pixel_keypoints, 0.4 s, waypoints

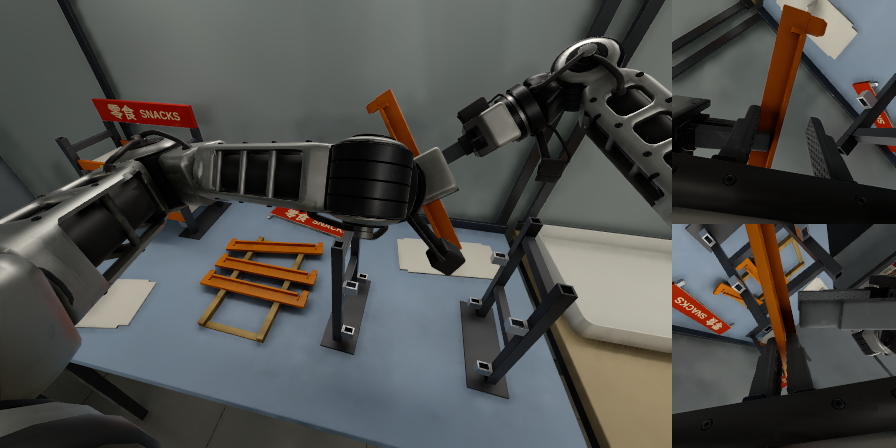R 134 -82 417, -77 45 46, -40 23 -89, 7. L 118 -40 398, 44 -4 89, -82 39 42, 46. Base. Head 24 39. Camera 548, 0 -77 -63

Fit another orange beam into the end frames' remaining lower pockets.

R712281372628395410628397424 L483412640492477586524440643
